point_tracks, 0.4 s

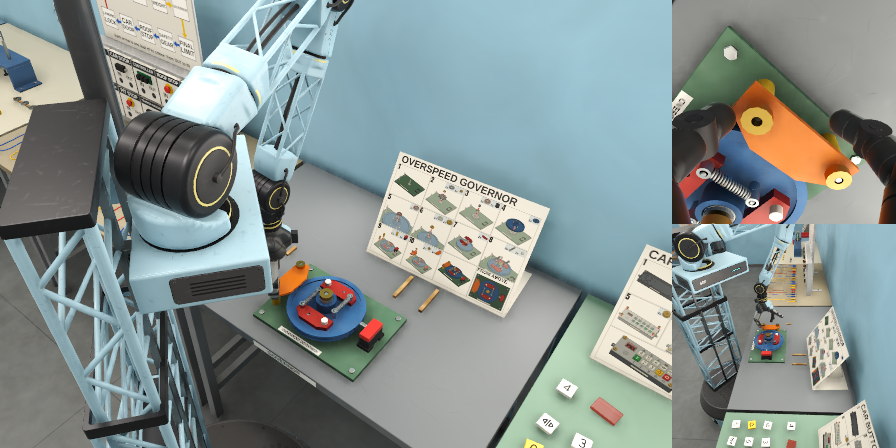R -155 134 1465, 0 75 66, -4 -66 75, 73, tips 0 -50 176, 30 124 157, 0 46 178, -30 123 159. Base. Camera 1151, 0 -75 -66
0: (270.3, 241.2, 1.386)
1: (273.2, 289.4, 1.430)
2: (274.7, 262.8, 1.500)
3: (0.000, -0.050, 0.176)
4: (0.030, 0.124, 0.157)
5: (0.000, 0.046, 0.178)
6: (-0.030, 0.123, 0.159)
base: (0.000, 0.000, 0.000)

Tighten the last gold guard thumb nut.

0: (269.7, 240.3, 1.388)
1: (272.6, 288.3, 1.433)
2: (274.1, 262.2, 1.501)
3: (0.000, -0.049, 0.176)
4: (0.030, 0.125, 0.157)
6: (-0.030, 0.125, 0.156)
